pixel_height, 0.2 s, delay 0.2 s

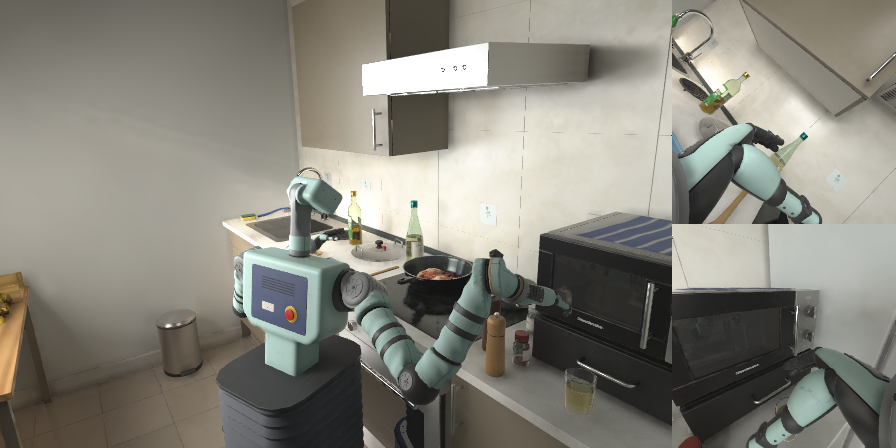R 451 481 967, 33 71 63, 90 -3 -44, 81, tips 12 -11 103, 18 88 105, 4 89 106. L -13 525 1798, 96 -16 -22, -21 7 -98, 81, tips 13 10 103, 18 -89 104, 3 -89 105. Base. Camera 741, -1 26 97, 100 5 0

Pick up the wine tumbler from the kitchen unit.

R540305261500500500500t500500501i500500500m500500500 L339234216500500500500 B488469490
